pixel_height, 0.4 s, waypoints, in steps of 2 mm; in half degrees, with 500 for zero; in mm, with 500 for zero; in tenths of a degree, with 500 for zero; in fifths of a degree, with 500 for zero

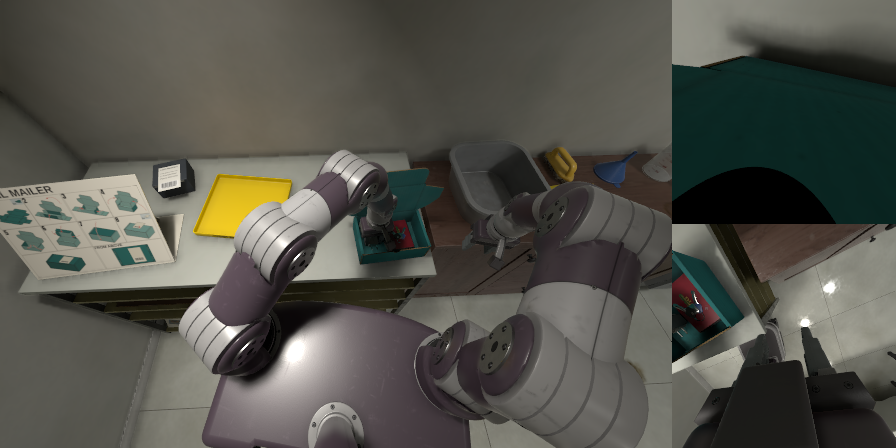R 391 673 331, 3 99 14, 98 0 -20, 48. L 123 806 420, 0 100 1, 99 0 14, 32. Base. Head 9 59. Camera 1675, 0 86 52, 100 0 0

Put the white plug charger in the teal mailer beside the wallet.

R476245501500500500500 L372239434500500500515 B500500500
